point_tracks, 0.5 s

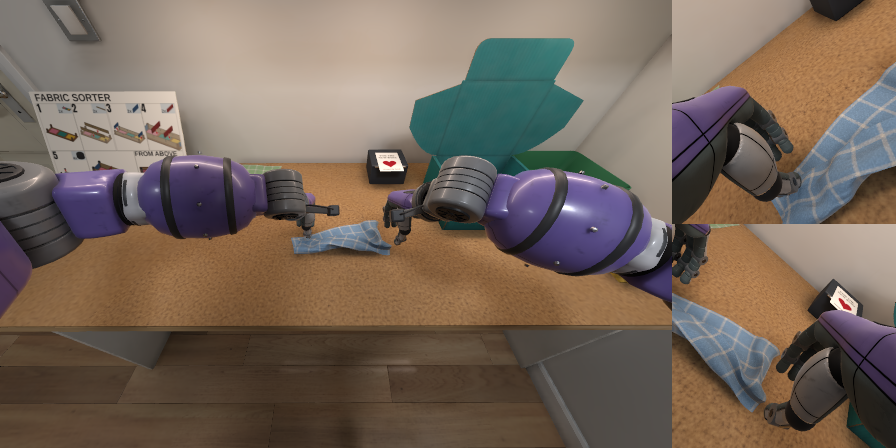R 131 16 507, -1 69 73, -17 -72 67, 36, tips 15 22 124, 21 73 125, 4 72 125, -13 73 122. L -70 11 576, 0 69 73, 0 73 -69, 22, tips 15 -29 124, 21 -67 125, 4 -66 125, -12 -64 122. Base. Head 0 46. Camera 463, 0 -70 -72
0: (405.5, 187.7, 0.420)
1: (397.4, 239.6, 0.488)
2: (388.9, 221.3, 0.526)
3: (0.015, 0.022, 0.124)
4: (0.021, 0.073, 0.125)
5: (0.004, 0.072, 0.125)
6: (-0.013, 0.073, 0.122)
10: (302.9, 190.4, 0.489)
11: (307.1, 233.6, 0.562)
12: (308.5, 221.4, 0.590)
13: (0.015, -0.029, 0.124)
14: (0.021, -0.067, 0.125)
15: (0.004, -0.066, 0.125)
16: (-0.012, -0.064, 0.122)
base: (0.000, 0.000, 0.000)
head: (0.000, 0.801)

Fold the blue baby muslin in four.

0: (405.5, 187.6, 0.419)
1: (397.4, 239.5, 0.488)
2: (388.9, 221.3, 0.526)
3: (0.015, 0.021, 0.124)
10: (303.4, 189.0, 0.487)
11: (307.6, 232.1, 0.561)
12: (308.8, 220.7, 0.588)
13: (0.015, -0.031, 0.125)
14: (0.021, -0.064, 0.125)
15: (0.004, -0.063, 0.125)
16: (-0.012, -0.062, 0.122)
head: (0.000, 0.804)
